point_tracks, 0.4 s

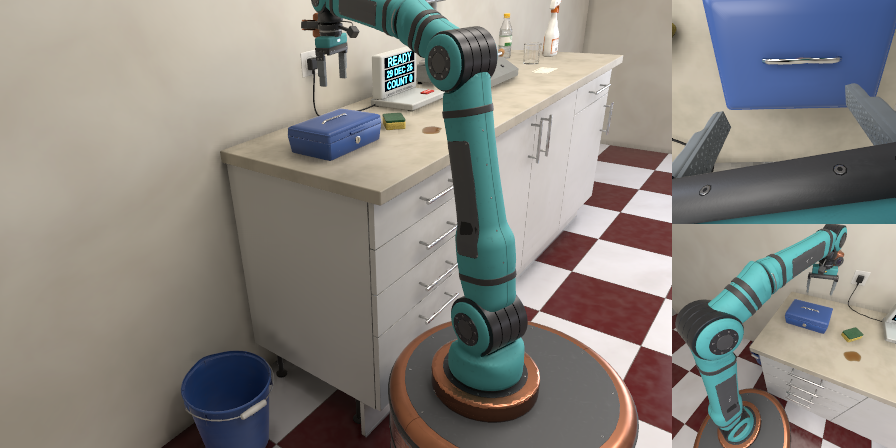R -8 -430 1591, 6 90 44, -48 41 -78, 110. Camera 1421, -6 -90 -44
0: (330.0, 34.3, 1.538)
1: (342.7, 72.8, 1.641)
2: (321.5, 81.6, 1.540)

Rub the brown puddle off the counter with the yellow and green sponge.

0: (360.4, 40.9, 1.590)
1: (379.7, 78.8, 1.670)
2: (344.0, 85.6, 1.613)
